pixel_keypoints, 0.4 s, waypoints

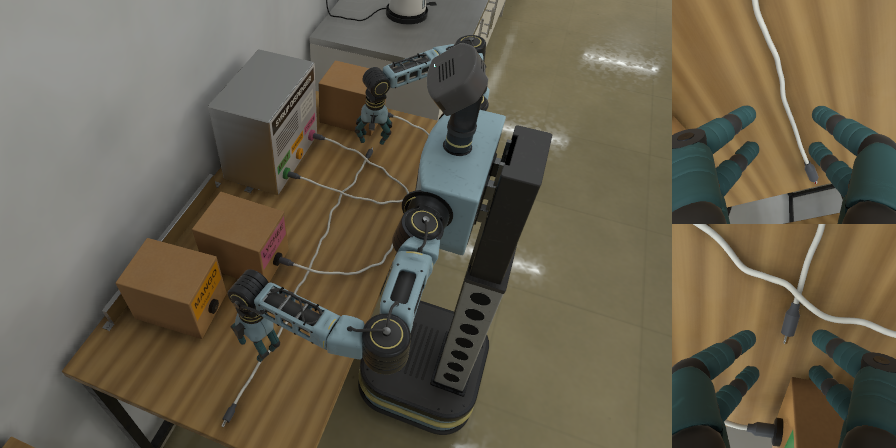R 123 -291 1801, 1 61 79, -99 -11 9, 47, tips 19 -31 131, 19 32 131, -19 31 131, -19 -31 131. L -189 285 1299, -3 66 75, 72 53 -44, 47, tips 19 31 131, 19 -32 131, -19 -31 131, -19 31 131. Base. Camera 2118, 0 -65 -76

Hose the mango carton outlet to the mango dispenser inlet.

R530335494541381491519373498t500500500i500500500m500500500r500500500 L386718445405763453382748443t500501500i500500500m500500500r500500500 B500500500
